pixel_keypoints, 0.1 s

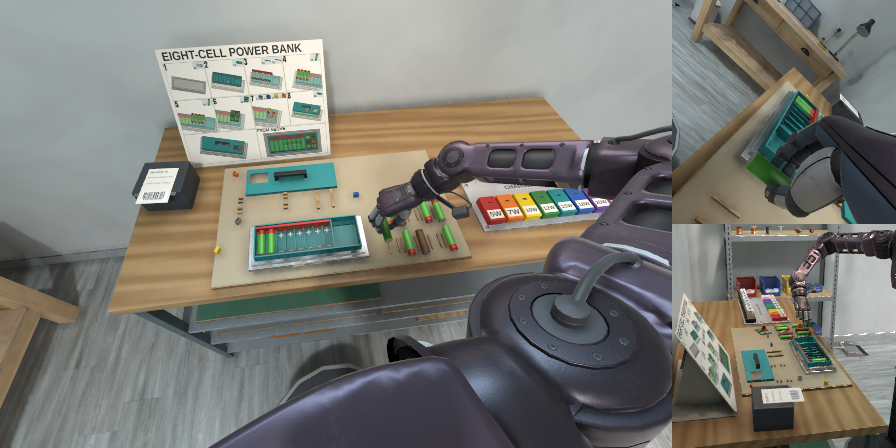R 111 6 624, -10 56 82, -99 6 -16, 13, tips 12 27 104, 21 52 105, 5 53 105, -9 35 48, -18 34 43. Base. Camera 613, 0 -55 -84

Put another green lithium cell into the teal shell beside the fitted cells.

R533450497528503496519503500t502516494i498491497m500492497r500500500l500500500 B500500500
